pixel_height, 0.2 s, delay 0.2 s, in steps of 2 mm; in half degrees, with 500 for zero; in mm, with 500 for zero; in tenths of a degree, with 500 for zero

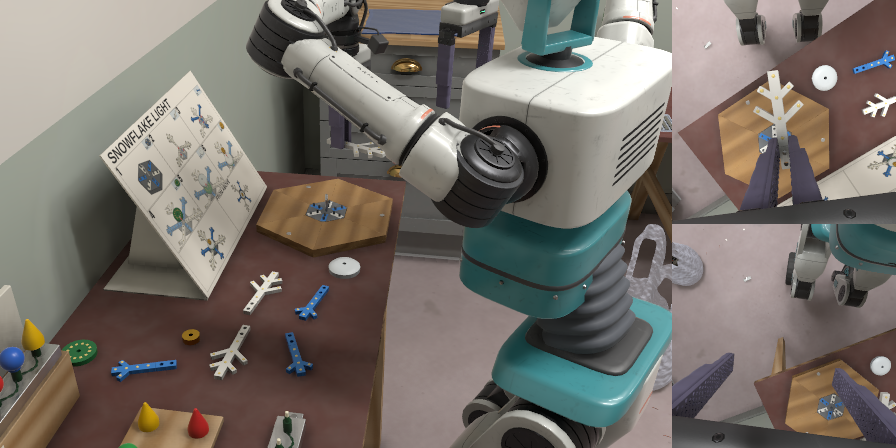R 239 457 1270, 0 100 0, -63 0 -77, 128. L 9 528 1204, 0 100 -1, -56 -1 -83, 13. Base. Camera 1529, 0 51 86, 100 0 0

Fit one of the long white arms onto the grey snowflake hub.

R461090536500500500500 L345183449501508500487 B500500500
